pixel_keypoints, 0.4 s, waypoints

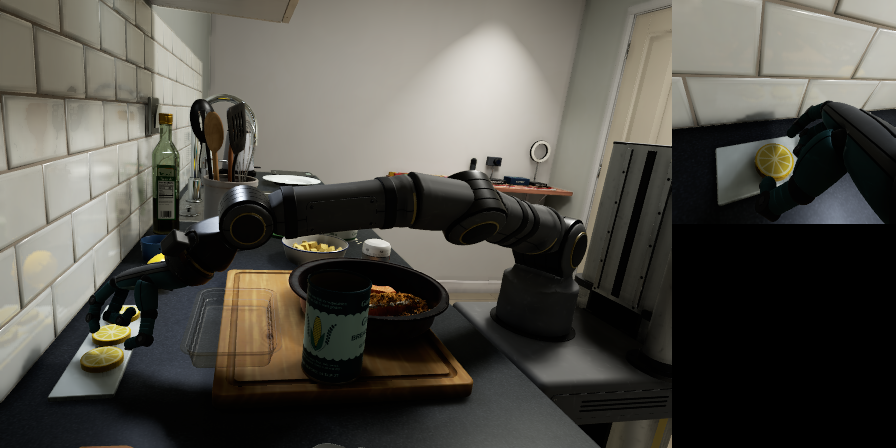R -267 137 506, -33 91 -25, -87 -19 45, 35, tips 13 7 93, 13 72 95, 5 37 62. Base. Camera 314, 9 -97 -24

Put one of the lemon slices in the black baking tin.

R309569511281723510250697513t500500500i500500500m500500500 B500500500
